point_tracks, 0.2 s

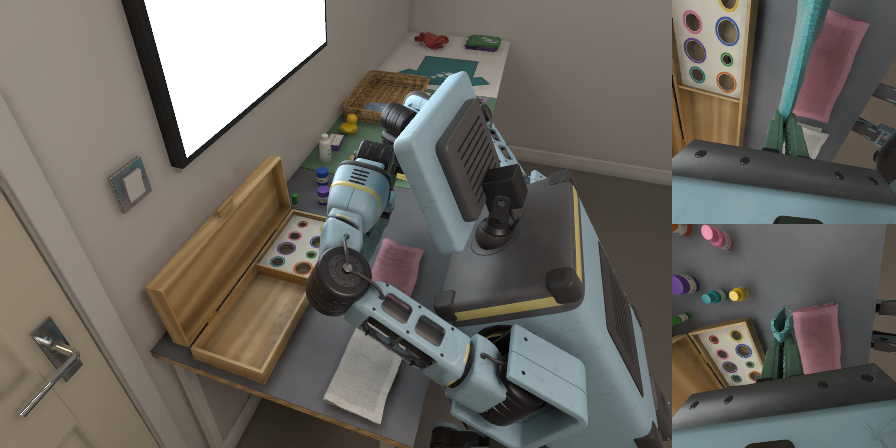R 141 -96 1209, -6 75 66, 93 28 -23, 4. L 71 16 1076, -6 74 67, 94 27 -22, 6. Base. Camera 899, -2 -77 -64
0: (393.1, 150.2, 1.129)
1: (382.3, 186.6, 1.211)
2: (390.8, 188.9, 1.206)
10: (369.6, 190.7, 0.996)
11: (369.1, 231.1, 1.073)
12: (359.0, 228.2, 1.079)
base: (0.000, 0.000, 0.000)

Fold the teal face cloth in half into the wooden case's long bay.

0: (393.2, 150.1, 1.130)
1: (382.8, 186.6, 1.212)
2: (390.4, 188.7, 1.207)
10: (369.7, 190.5, 0.996)
11: (369.4, 231.1, 1.073)
12: (358.8, 228.0, 1.079)
base: (0.000, 0.014, 0.000)
